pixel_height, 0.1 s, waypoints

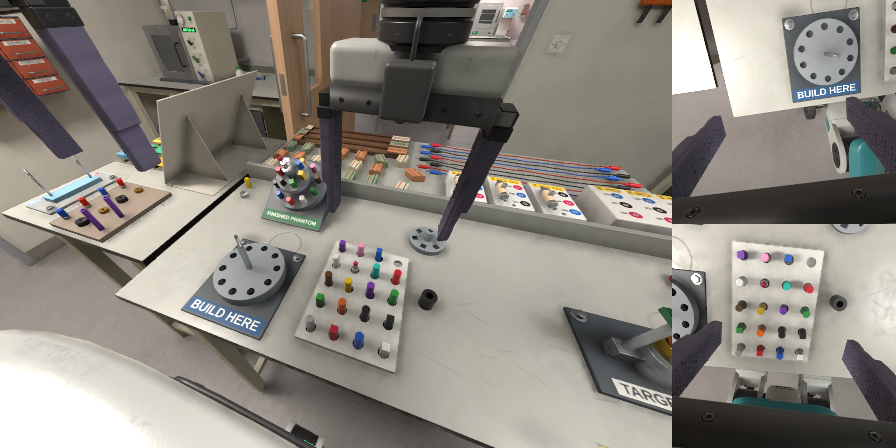R 63 180 214, 0 100 0, 93 0 -36, 128. L -276 117 251, 5 100 0, 95 -5 -31, 128. Base. Head 21 43. Camera 383, 0 68 73, 100 0 0

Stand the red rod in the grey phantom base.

R385212202 L094166251497491490500 B500500500 E502500
